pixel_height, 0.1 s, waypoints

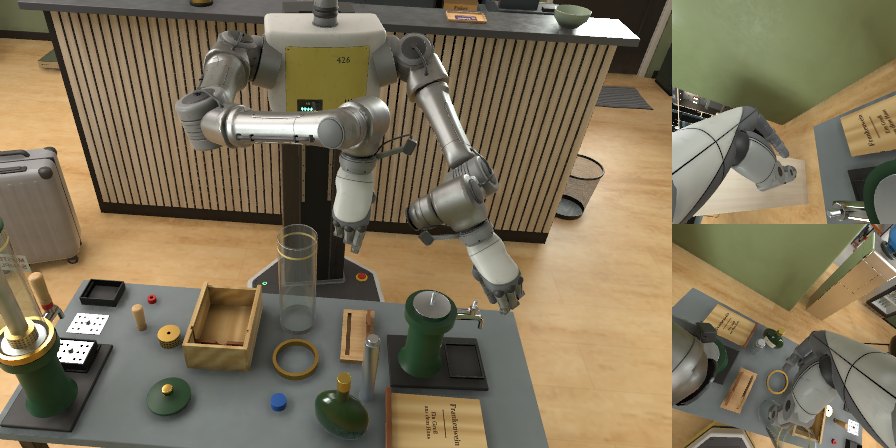R 71 656 813, 8 90 42, -21 43 -88, 36, tips 13 14 134, 16 86 135, 7 47 80, -11 44 72. L 351 768 738, 34 93 13, -40 2 92, 6, tips 16 -35 134, 17 -67 136, 7 -47 80, -11 -43 71. Base. Camera 1046, 2 62 79, 100 -4 0

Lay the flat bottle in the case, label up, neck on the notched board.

R354239378513523493486t501507499i500493499m500500498r500500498 L497303278500500500501t500499499i500501500m500500500r500500500 B500500500
